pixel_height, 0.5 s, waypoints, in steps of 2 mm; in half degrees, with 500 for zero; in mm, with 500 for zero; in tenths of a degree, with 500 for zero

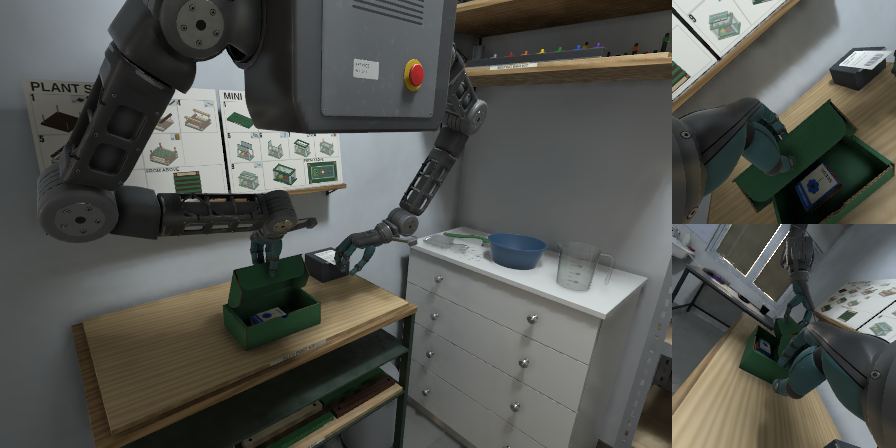R 47 432 997, -46 87 -16, -76 -49 -43, 24, tips 15 28 124, 21 66 125, 4 67 125, -12 68 122. L -162 387 891, -5 99 11, 45 12 -88, 26, tips 16 -27 124, 21 -68 125, 4 -68 125, -12 -64 122. Base. Camera 1446, 1 29 96, 100 -2 0

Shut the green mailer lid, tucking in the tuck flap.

R349267503499539518502t500499500i500501500m500500500r500500500 L274281515521500511487t499498499i500501500m500501500r500500500 B500500500
